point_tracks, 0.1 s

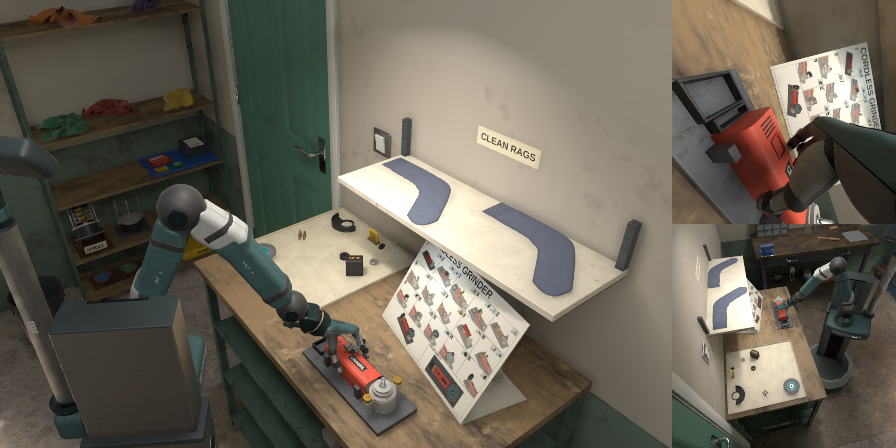R 43 351 1455, 31 94 16, 82 -34 47, 44, tips 15 6 124, 15 87 126, 6 43 72. Base. Camera 1139, -2 -84 -54
0: (337.4, 317.5, 1.436)
1: (341.7, 366.2, 1.440)
2: (361.7, 354.8, 1.470)
3: (0.015, 0.006, 0.124)
4: (0.015, 0.087, 0.126)
5: (0.006, 0.043, 0.072)
base: (0.000, 0.000, 0.000)

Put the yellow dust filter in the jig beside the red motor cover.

0: (337.3, 314.6, 1.432)
1: (341.6, 363.5, 1.436)
2: (361.7, 352.1, 1.465)
5: (0.006, 0.043, 0.074)
